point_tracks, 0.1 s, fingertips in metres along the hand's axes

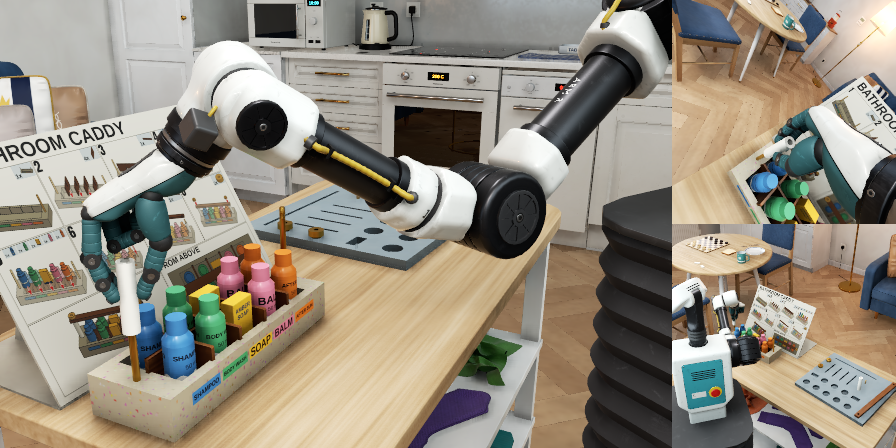R -204 61 681, -3 96 27, -100 -2 -4, 9, tips 16 33 124, 24 59 126, 7 55 125, -10 43 56, -22 42 51. Base. Camera 429, -1 -95 -32
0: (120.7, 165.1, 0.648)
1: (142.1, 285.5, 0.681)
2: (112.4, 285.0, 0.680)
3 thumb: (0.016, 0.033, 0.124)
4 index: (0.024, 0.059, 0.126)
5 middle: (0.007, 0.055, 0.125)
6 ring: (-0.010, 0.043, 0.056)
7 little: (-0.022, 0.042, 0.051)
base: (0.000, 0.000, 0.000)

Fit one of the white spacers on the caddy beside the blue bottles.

0: (125.2, 199.8, 0.659)
1: (141.6, 316.5, 0.692)
2: (121.3, 316.3, 0.691)
3 thumb: (0.017, 0.043, 0.122)
4 index: (0.023, 0.051, 0.123)
5 middle: (0.006, 0.051, 0.124)
6 ring: (-0.011, 0.042, 0.056)
7 little: (-0.021, 0.042, 0.051)
